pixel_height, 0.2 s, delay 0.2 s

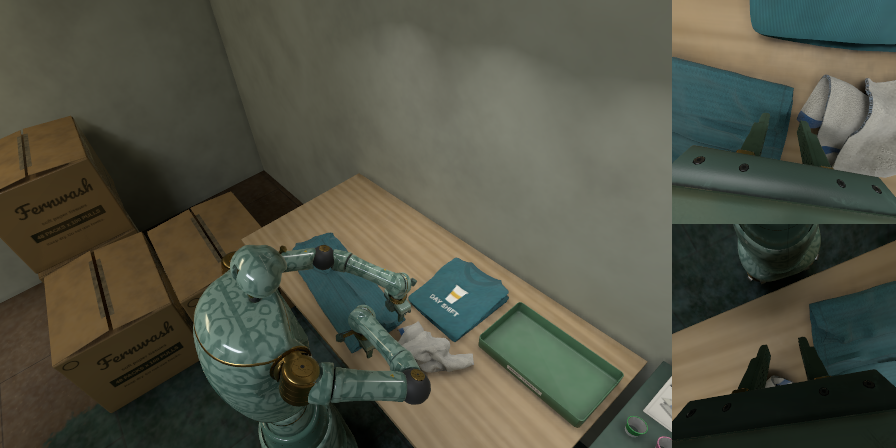R -86 1344 784, -4 100 4, -47 -5 88, 40. L 43 1352 932, -6 99 9, 47 11 -88, 40. Base. Camera 1428, -10 67 74, 99 14 0

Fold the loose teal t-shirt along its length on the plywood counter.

R357340070504500502500 L396314067500500500500 B500500500
